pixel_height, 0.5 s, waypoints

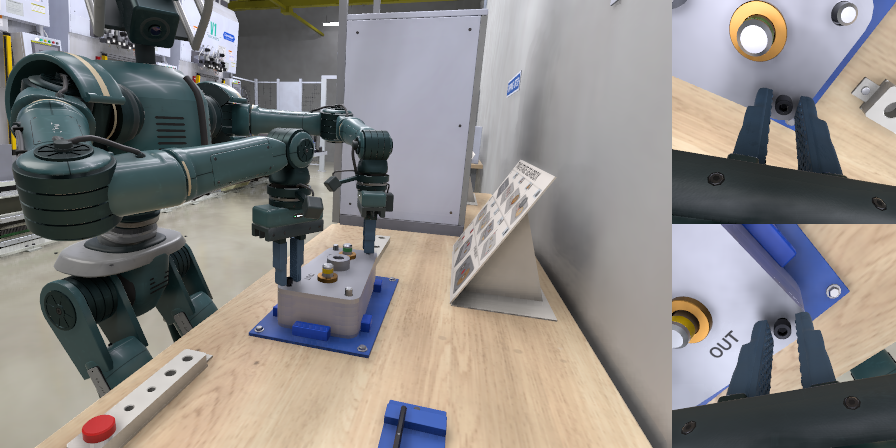R -71 246 632, 0 100 0, -72 0 -69, 19. L 77 246 821, 0 100 0, -3 0 100, 19. Base. Camera 338, 1 24 97, 100 -3 0

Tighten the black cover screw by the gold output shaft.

R287274093501375500500 L367245092500374501500 B500500500
